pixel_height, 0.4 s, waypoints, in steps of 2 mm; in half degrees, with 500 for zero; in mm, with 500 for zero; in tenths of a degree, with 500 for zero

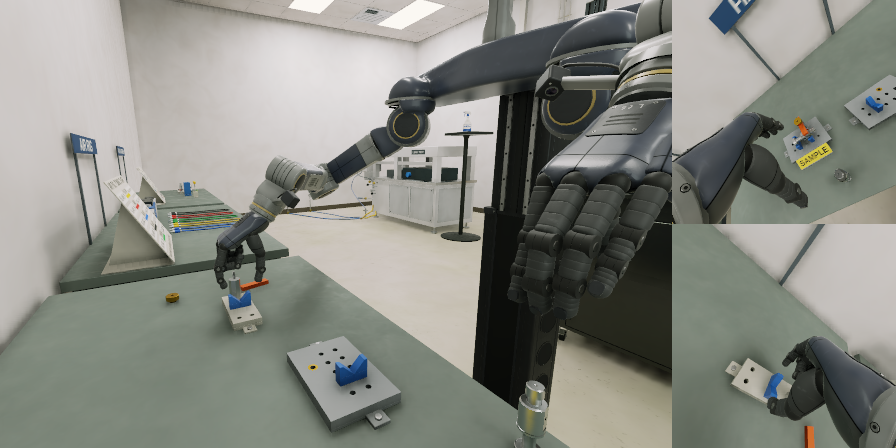R -200 247 642, 0 100 0, -89 0 -45, 35, tips 15 12 124, 15 81 125, 6 44 74, -10 40 66, -21 39 59. L 191 99 255, 0 100 0, 89 0 46, 96, tips 15 12 123, 21 -106 124, 4 -106 125, -13 -107 122, -28 -104 102. Base. Camera 1178, 0 21 98, 100 2 0

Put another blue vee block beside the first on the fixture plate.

R238293447500500500500t500501500i500499500m500500500l500500500 L571274539500500500500 B500500500
